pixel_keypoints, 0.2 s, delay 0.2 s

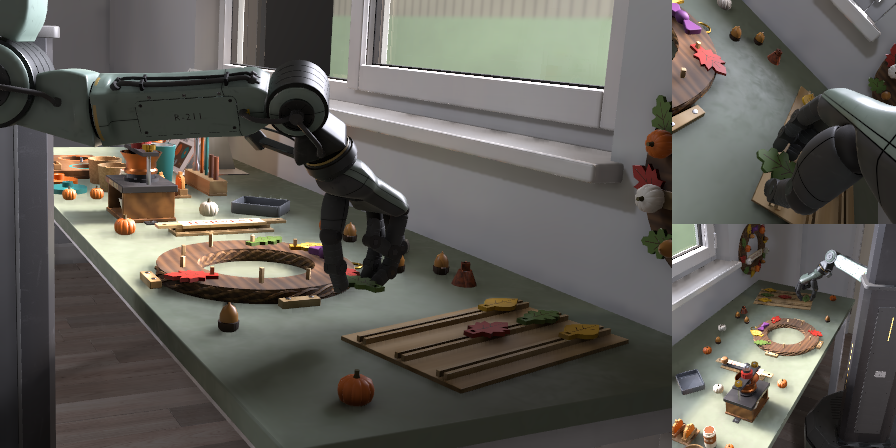R 28 67 1168, -5 98 20, 77 -9 63, 35, tips 19 29 148, 31 83 150, 9 83 149, -13 51 68. Base. Camera 380, 5 -98 -20

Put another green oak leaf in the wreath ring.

R486431534476568533486558535t501514497i499494499m500493498r500500500 B500500500
